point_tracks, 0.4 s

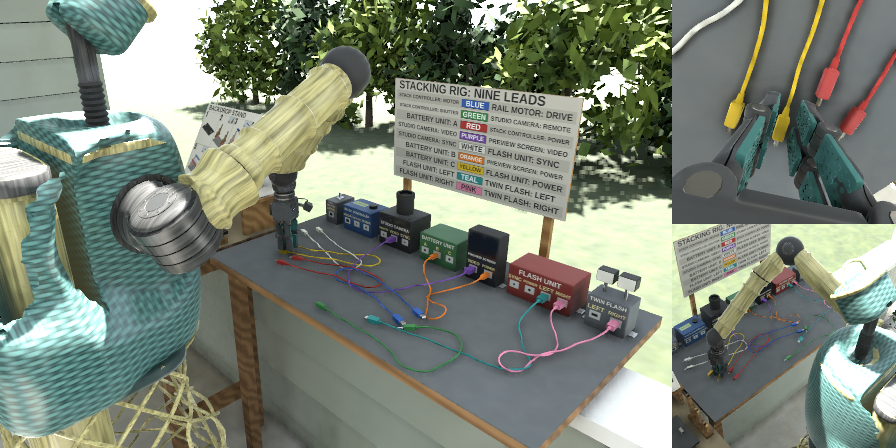R -152 60 1698, 3 92 38, -38 36 -85, 20. Base. Camera 739, -2 -92 -38
0: (284.4, 206.5, 1.653)
1: (289.7, 239.7, 1.715)
2: (283.8, 244.7, 1.681)
base: (0.000, 0.000, 0.000)

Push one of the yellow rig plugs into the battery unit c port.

0: (284.2, 211.2, 1.658)
1: (289.6, 244.1, 1.720)
2: (283.8, 249.2, 1.686)
